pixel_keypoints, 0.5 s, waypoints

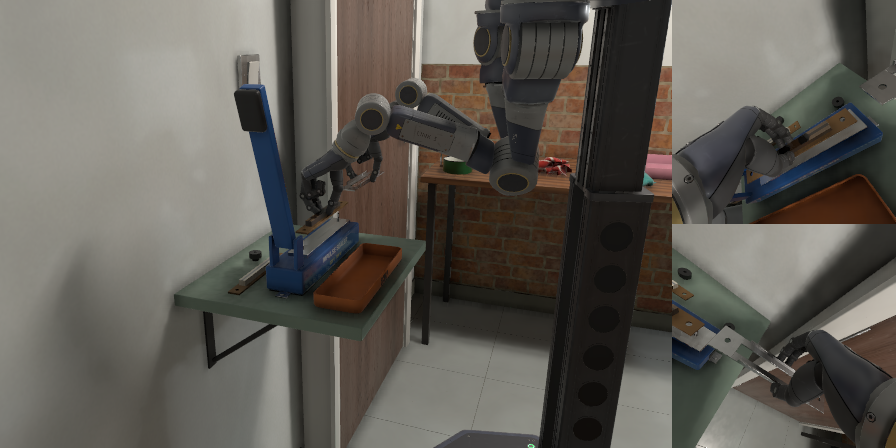R 69 -120 1446, 1 95 31, -93 -11 36, 33, tips 15 22 124, 24 70 125, 6 70 125, -11 42 56, -22 42 51. L -27 -33 1229, 1 95 31, 93 11 -35, 9, tips 15 -34 124, 24 -58 125, 6 -58 125, -10 -40 59, -21 -40 53. Base. Camera 477, -1 -95 -31

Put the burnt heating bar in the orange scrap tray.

R526356499533428501519426498t501523494i499489497m500488496r500500500l501499501 L514410439518497442508495440t502484494i498509497m499508496r499498498l500499498 B500500500
